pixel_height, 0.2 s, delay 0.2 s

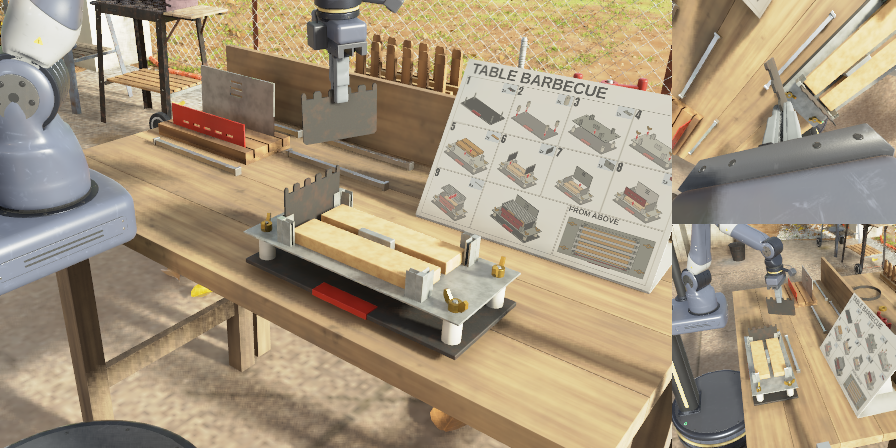R 11 324 1097, 4 100 6, 37 4 -93, 3. Base. Camera 582, 1 45 89, 100 -2 0

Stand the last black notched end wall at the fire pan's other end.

R381116254500477498497 B500500500
